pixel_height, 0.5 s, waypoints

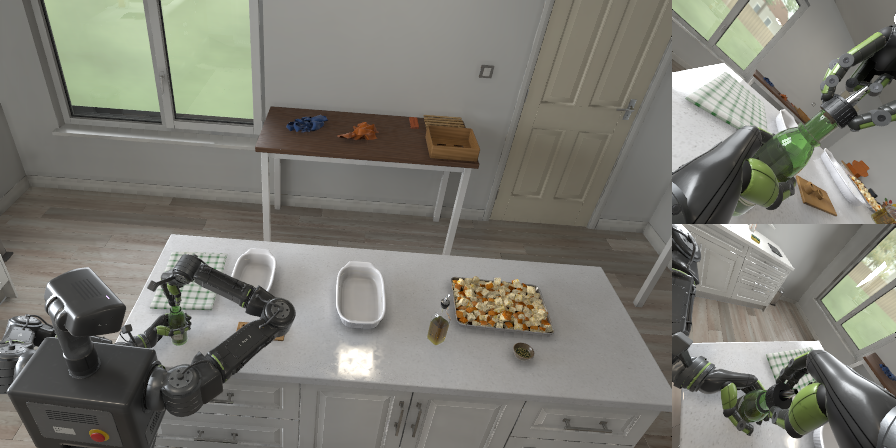R -448 1169 1151, -1 100 1, -66 -1 75, 28, tips 15 25 124, 24 68 125, 5 68 125, -10 43 56, -22 42 51. L -421 1291 1150, 98 8 17, 17 2 -99, 17, tips 16 -33 123, 22 -70 124, 5 -60 124, -12 -65 121, -27 -81 108. Base. Camera 1367, 4 59 81, 100 -6 0

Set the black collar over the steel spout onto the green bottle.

R173298197499592501485t504534487i497482495m500484494r500499500l501500500 L186324075499500500485t502477492i499509499m499507498r500504499l500501500 B500500500
